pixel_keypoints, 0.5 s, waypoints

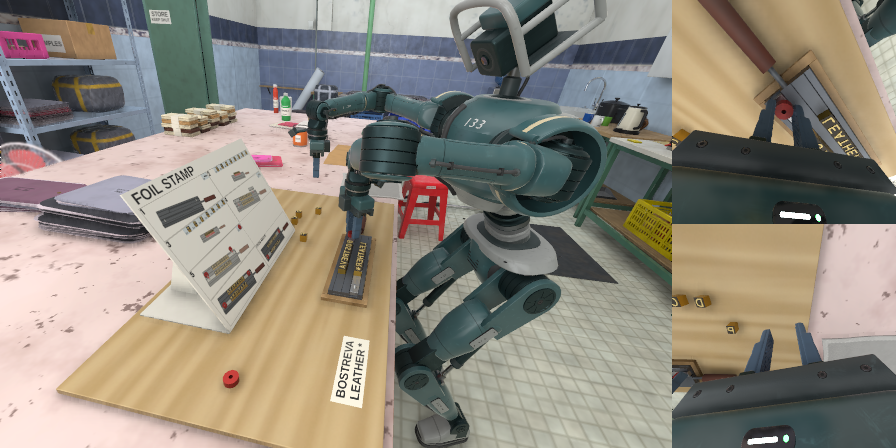R -71 -185 1078, -6 87 48, -7 -49 87, 32. L 47 21 856, -6 87 49, 45 46 -77, 24. Base. Camera 480, 6 -87 -48

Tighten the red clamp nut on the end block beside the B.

R480371500 L520451500511513505519506494 B500500500
